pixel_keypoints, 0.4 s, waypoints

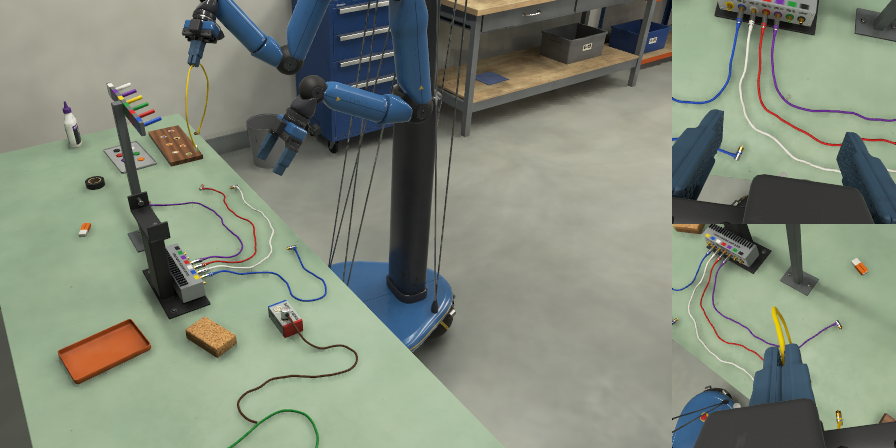R -426 -486 1918, -19 97 -16, -96 -14 25, 4. L -176 -166 1725, -52 84 18, -50 -47 73, 94. Base. Camera 1056, -2 -84 -54

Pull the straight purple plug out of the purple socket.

R367202501360257501355256500 L457349500426393500443419500 B524568440
